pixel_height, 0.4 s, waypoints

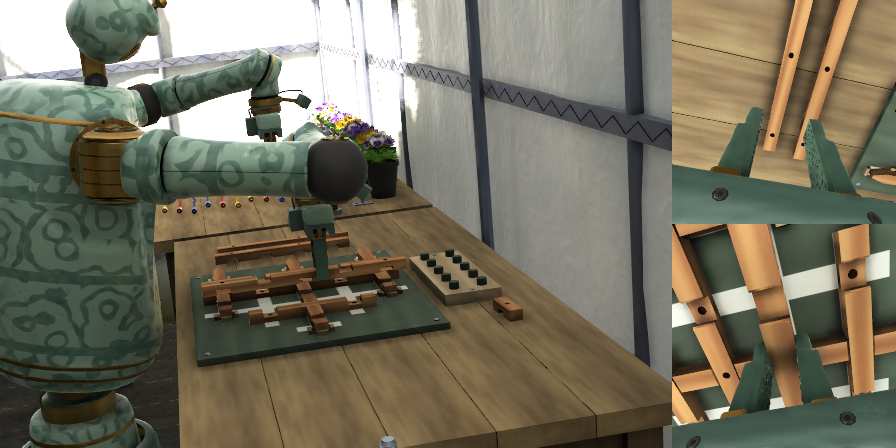R -72 464 1669, 0 100 0, 16 0 -99, 21. L -169 357 2109, 0 100 1, 15 1 -99, 37. Base. Camera 515, -2 23 97, 99 10 0

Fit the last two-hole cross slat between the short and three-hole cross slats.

R321283028500500500479 L272168159 B500500500
